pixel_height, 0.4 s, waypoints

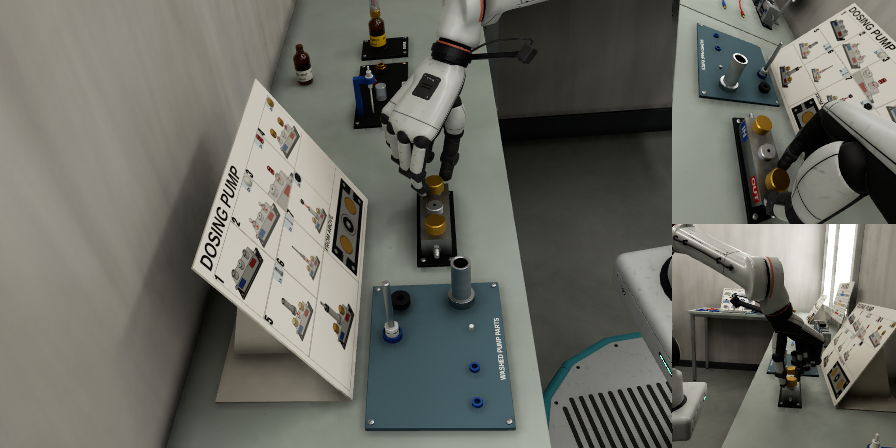R 63 724 922, -1 100 1, -70 0 -71, 19, tips 23 37 177, 21 92 178, 9 63 99, -14 58 89, -30 58 80. Camera 793, -9 65 75, 99 14 0

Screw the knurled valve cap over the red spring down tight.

R433179068500500500486t476511500i522490500m500500500r500500500l500500500
